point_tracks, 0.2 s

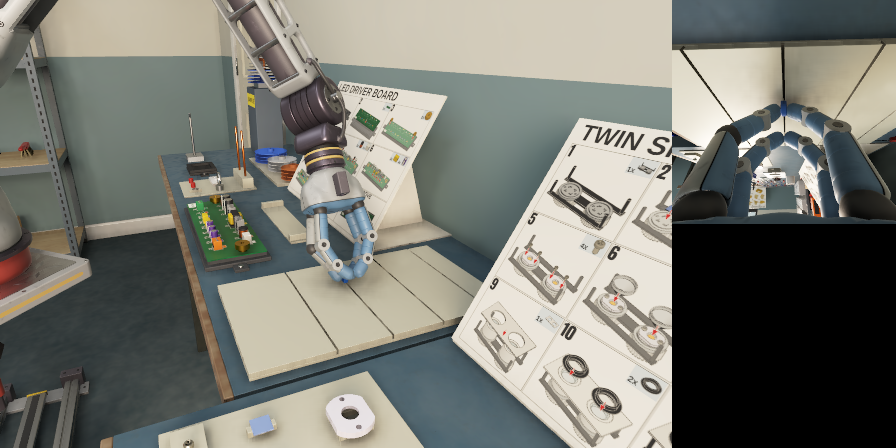R 17 66 649, 21 97 -11, 92 -16 37, 4, tips 18 -10 147, 18 10 148, -18 7 147, -18 -8 147. Base. Camera 339, 0 -93 -37
0: (329.9, 189.4, 0.662)
1: (339.3, 269.6, 0.644)
2: (354.2, 266.4, 0.653)
3: (0.018, -0.010, 0.147)
4: (0.018, 0.010, 0.148)
5: (-0.018, 0.007, 0.147)
6: (-0.018, -0.008, 0.147)
base: (0.000, 0.000, 0.000)

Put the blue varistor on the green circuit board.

0: (329.9, 189.7, 0.662)
1: (340.6, 269.6, 0.645)
2: (352.9, 267.0, 0.652)
3: (0.018, -0.001, 0.143)
4: (0.018, -0.004, 0.142)
5: (-0.018, -0.003, 0.142)
6: (-0.018, 0.002, 0.142)
